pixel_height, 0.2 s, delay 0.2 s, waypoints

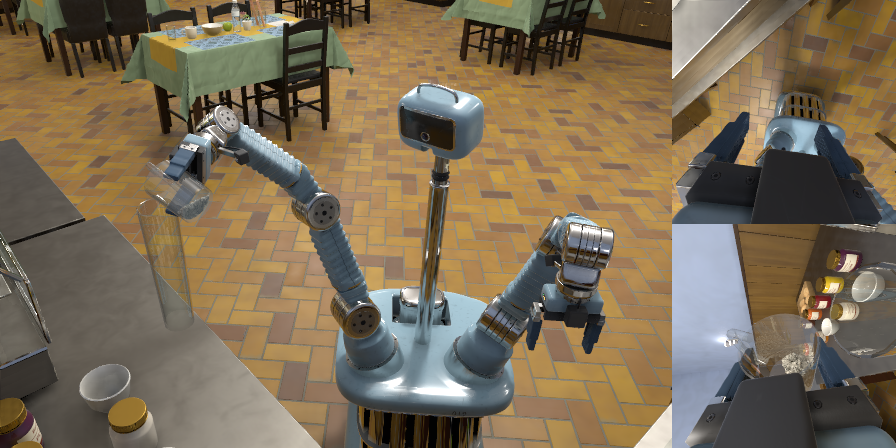R -302 485 904, -22 20 -96, -17 96 23, 81. L 425 741 774, 0 100 0, -100 0 9, 94. Camera 843, 0 52 85, 100 0 0

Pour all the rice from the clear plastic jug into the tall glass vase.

R167185367482500474491 L558342101500500500500
